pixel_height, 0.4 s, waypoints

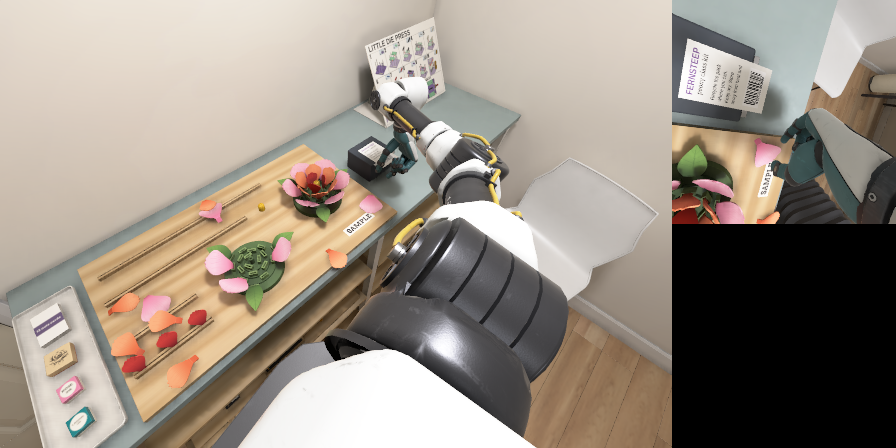R 143 577 630, -56 75 -36, 75 64 16, 18, tips 15 24 124, 15 70 125, 6 43 74, -10 40 66, -22 39 60. Base. Head -53 53. Camera 691, 0 80 60, 100 0 0

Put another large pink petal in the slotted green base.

R377174099528517460524t500483500i499515500m500500500r500500500l500500500 B500500500
